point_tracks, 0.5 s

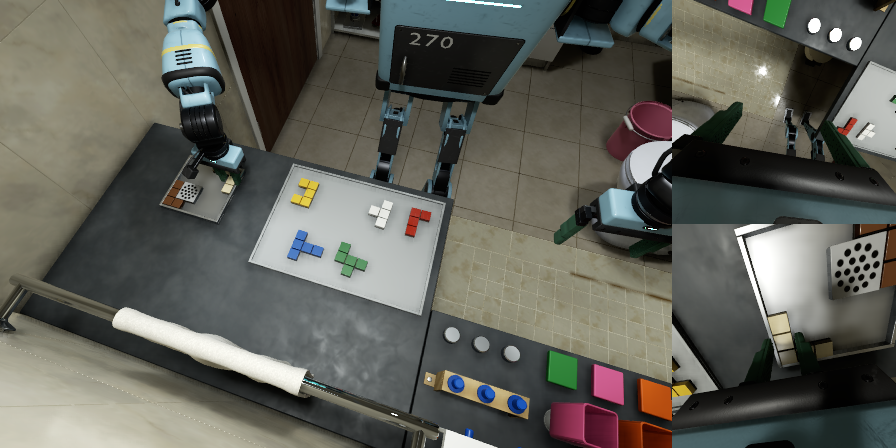R -279 -121 931, 1 44 90, -95 -27 15, 31. L 437 32 587, 2 44 90, -98 -18 12, 110. Base. Camera 803, -2 -44 -90
0: (214.9, 148.5, 0.824)
1: (238.1, 179.6, 0.928)
2: (220.7, 174.8, 0.935)
10: (654.5, 207.3, 0.479)
11: (556.6, 234.9, 0.594)
12: (639.8, 249.5, 0.579)
base: (0.000, 0.000, 0.000)

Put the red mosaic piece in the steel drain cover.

0: (220.6, 143.2, 0.800)
1: (245.6, 175.7, 0.904)
2: (224.0, 171.0, 0.911)
10: (654.4, 207.3, 0.479)
11: (556.5, 235.0, 0.594)
12: (639.6, 249.5, 0.579)
